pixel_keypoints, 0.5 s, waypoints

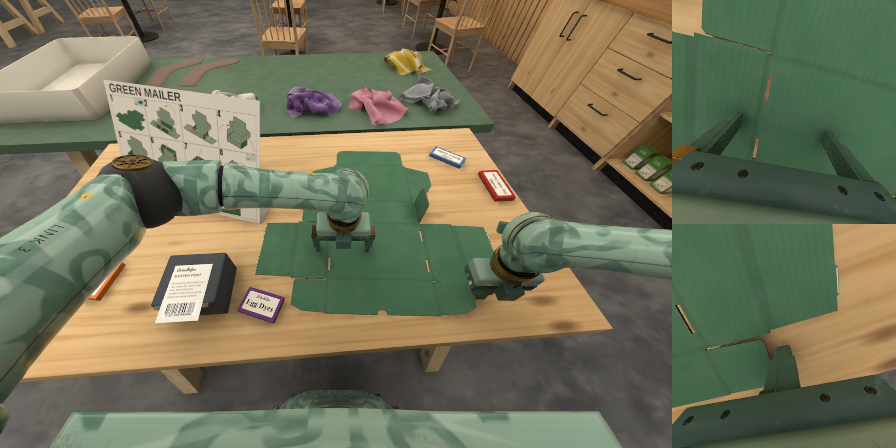R 318 153 533, 5 60 80, 100 -1 -6, 0. L 16 56 601, 0 53 85, 100 1 -1, 110. Base. Head 0 53. Camera 531, 0 -60 -80

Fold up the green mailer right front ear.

R668560484634598487643598488 L507499519532536515478536516 B500500500 E499500
